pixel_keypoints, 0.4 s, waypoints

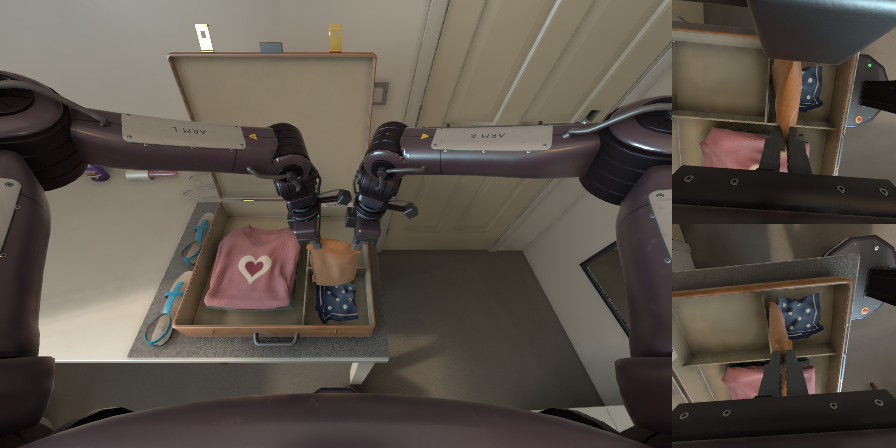R 53 47 639, -14 62 77, 0 78 -62, 5. L -47 46 639, 14 62 78, 0 78 -62, 7. Base. Head 0 52. Camera 824, 0 -62 -79

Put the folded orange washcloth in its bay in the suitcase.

R530582548520606539520624531 L471580549481619540482609533 B500500500 E500500
